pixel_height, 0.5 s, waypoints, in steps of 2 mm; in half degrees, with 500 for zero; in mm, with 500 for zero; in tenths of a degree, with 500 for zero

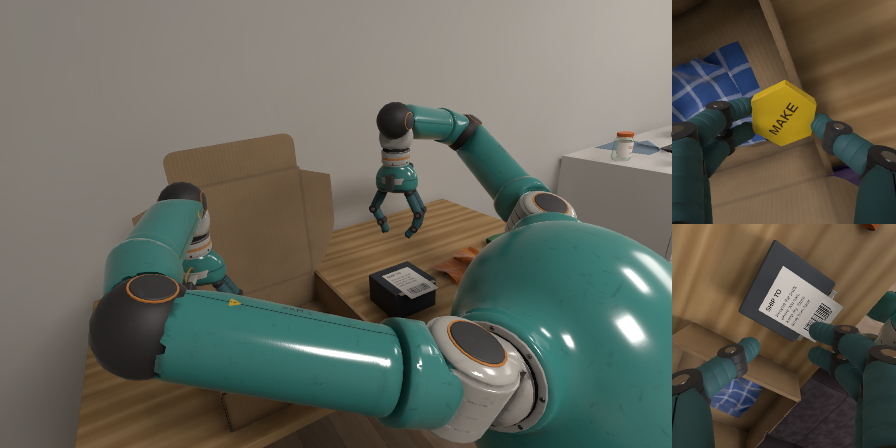R 108 354 783, 0 100 0, 89 0 -46, 40, tips 0 -29 145, 12 28 146, -12 28 146. L -269 424 586, -2 100 3, -100 -2 -4, 45, tips 0 30 145, 12 -32 147, -12 -32 146. Base. Camera 1362, -3 39 92, 100 9 0

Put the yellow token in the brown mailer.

R397227504500500500501t500499500i500500500m500501500 L252325454497510499485t500485496i500513498m500514497 B500500500
